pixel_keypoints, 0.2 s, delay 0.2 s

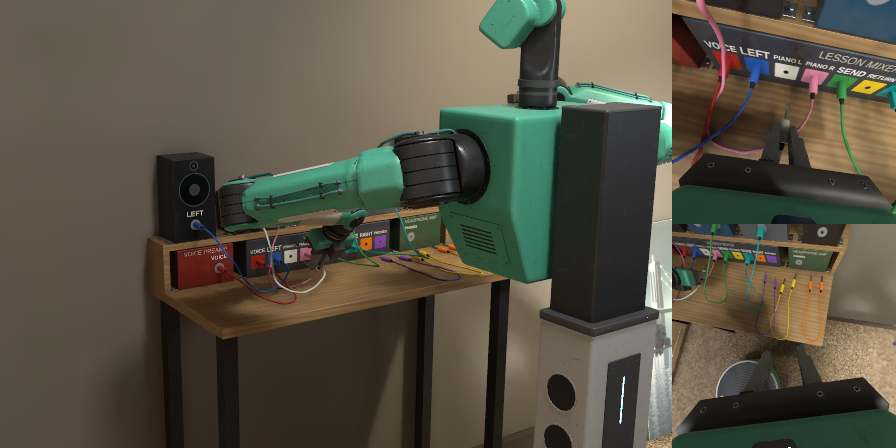R 433 -138 2189, -38 80 46, 59 -18 79, 37. L -49 99 2215, -37 64 67, 83 -11 55, 13. Base. Camera 632, 1 -97 -22

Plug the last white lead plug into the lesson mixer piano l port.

R697353500 L485505511472549509465551512 B500500500
